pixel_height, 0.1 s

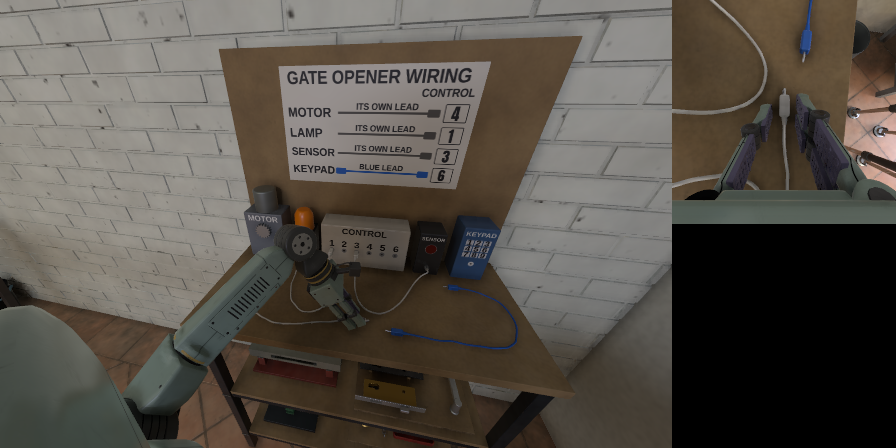R 43 464 368, 51 86 -2, -4 0 -100, 28. Base. Head 36 29. Camera 491, 0 49 87, 100 0 0

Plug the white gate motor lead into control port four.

R353314026500500500479 B500500500 E499500
